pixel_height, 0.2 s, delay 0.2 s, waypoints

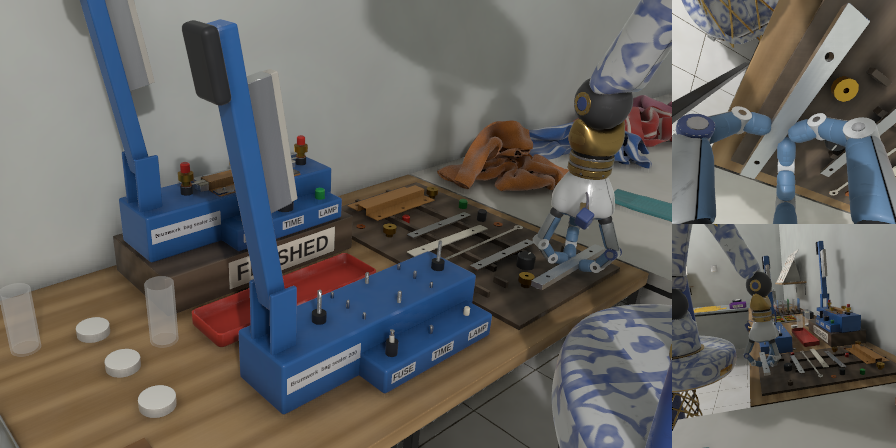R 369 489 903, 0 100 0, -67 0 75, 15, tips 0 -21 132, 9 8 130, -9 8 130. Base. Camera 528, 1 43 90, 100 -3 0

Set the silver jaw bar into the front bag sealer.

R531241091500500501486t500510494i500492497m501491497 B501499500
